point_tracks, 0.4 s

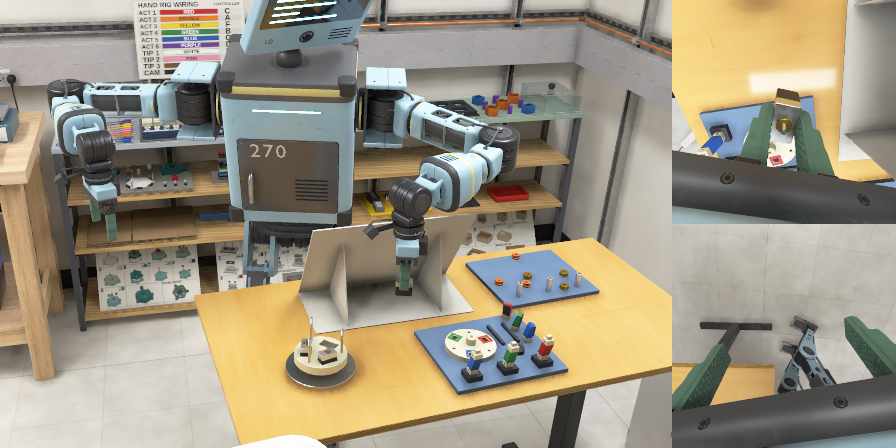R -567 5 1851, -4 89 45, -55 -39 74, 110. L 154 130 1710, -2 89 45, 7 -45 89, 21. Base. Camera 1074, 2 -89 -45
0: (97.9, 179.8, 1.797)
1: (111.8, 235.7, 1.804)
2: (94.7, 214.6, 1.899)
10: (406.7, 233.4, 1.655)
11: (403.1, 275.8, 1.728)
12: (403.3, 285.3, 1.691)
base: (0.000, 0.000, 0.000)

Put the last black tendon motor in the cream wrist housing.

0: (97.9, 179.8, 1.798)
1: (111.9, 235.6, 1.804)
2: (94.7, 214.6, 1.900)
10: (362.4, 251.8, 1.644)
11: (362.0, 295.1, 1.712)
12: (357.4, 302.3, 1.684)
